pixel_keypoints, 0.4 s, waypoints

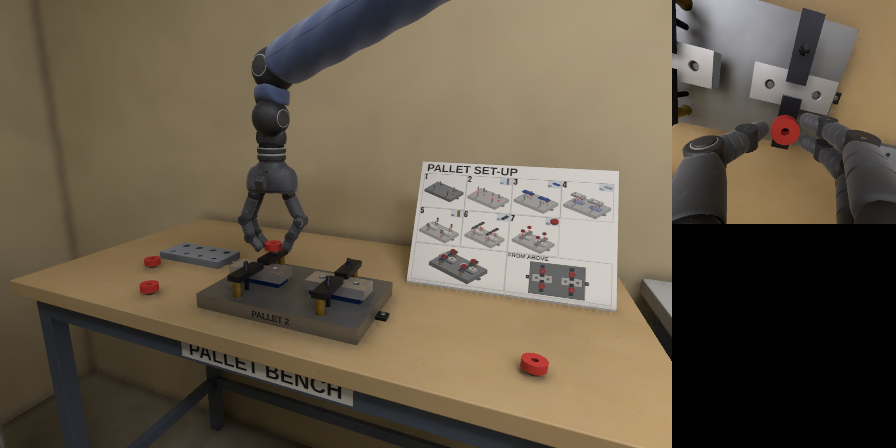R -137 38 907, -2 97 26, -97 -8 22, 40, tips 0 -32 177, 15 30 178, -15 31 178. Base. Camera 1239, 1 -97 -26

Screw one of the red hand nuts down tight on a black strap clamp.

R436444502448521524426526479t500500500i500499500m500499500 B500500500
